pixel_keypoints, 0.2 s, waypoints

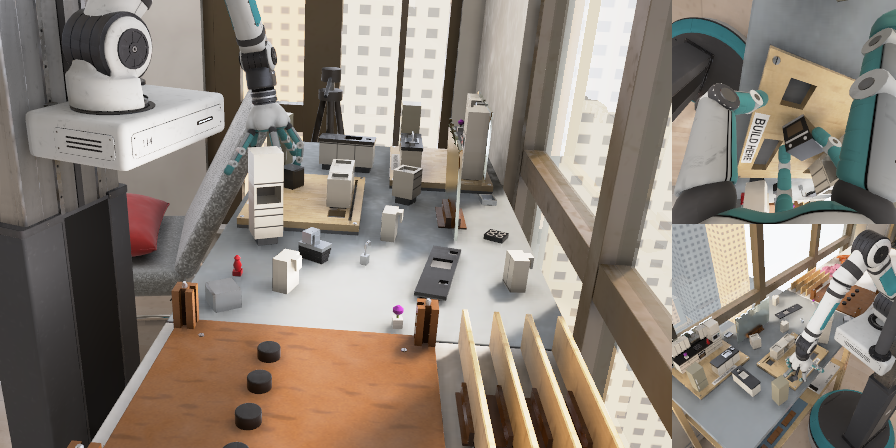R -145 -135 1592, 13 96 25, 78 6 -63, 75, tips 0 -43 147, 112 -36 130, 27 38 147, -27 38 147, -113 -37 129. Base. Camera 518, 4 -93 -37

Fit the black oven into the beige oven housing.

R431335499425410497452410500t500500500i501499499m496500500r503499500l500500500 B500500500
